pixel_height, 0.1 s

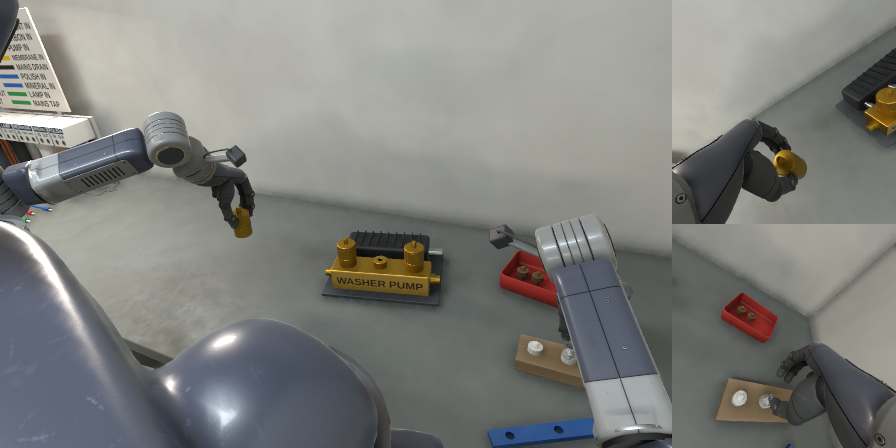R 309 505 489, 1 100 1, 74 -1 68, 30, tips 15 24 124, 24 69 125, 6 69 125, -10 40 66, -21 39 59. L -242 416 765, 1 100 0, -31 0 -95, 31, tips 15 -25 124, 23 -71 126, 6 -70 125, -11 -43 56, -22 -42 51. Base. Camera 594, -6 51 86, 99 11 0

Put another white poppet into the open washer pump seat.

R574332081499501501500t500500500i500500500m500500500r500501499l500500500 L239215178500500500485t500487497i499507499m500506498r500500500l501501501 B500500500
